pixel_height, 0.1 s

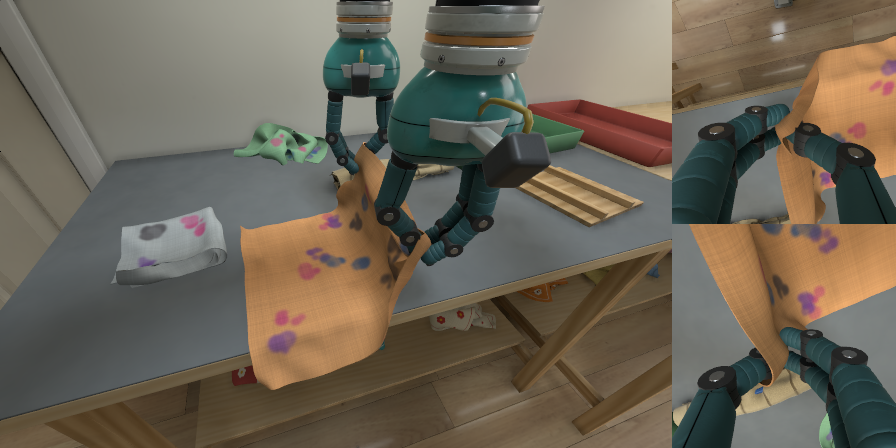R 30 171 370, 0 100 0, -100 0 4, 0, tips 0 -5 147, 12 5 148, -12 4 148. L 83 175 196, 0 100 0, -100 0 -1, 0, tips 0 5 144, 12 -4 146, -12 -6 147. Base. Head -15 38. Camera 275, 0 62 79, 100 0 0

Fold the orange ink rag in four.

R363162095500500500500t500525485i500481490m500480490 L432248090500502500500t500483491i500515492m500516492
